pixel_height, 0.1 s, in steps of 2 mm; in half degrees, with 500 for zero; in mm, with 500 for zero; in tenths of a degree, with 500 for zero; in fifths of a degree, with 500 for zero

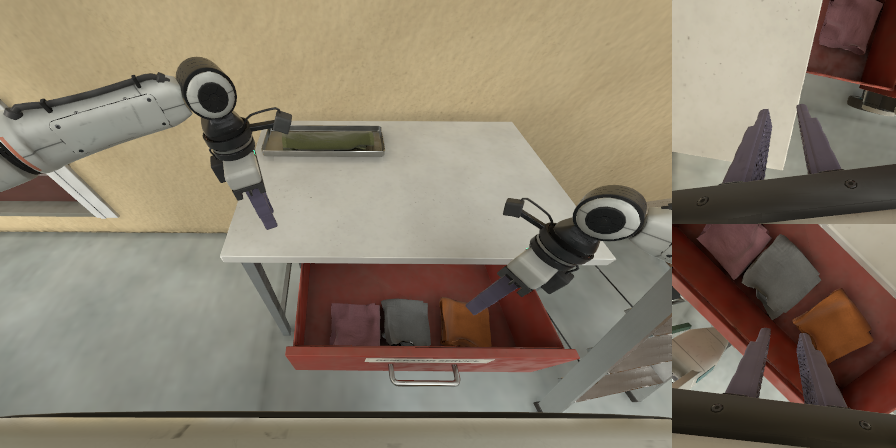R 289 503 194, -25 96 -9, 81 26 53, 32. L -141 412 344, 10 99 0, 34 -4 -94, 31. Base. Head 0 52. Camera 1329, 0 79 62, 100 0 0

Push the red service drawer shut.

R482308415502486508496 L267215458 B500500500 E500501
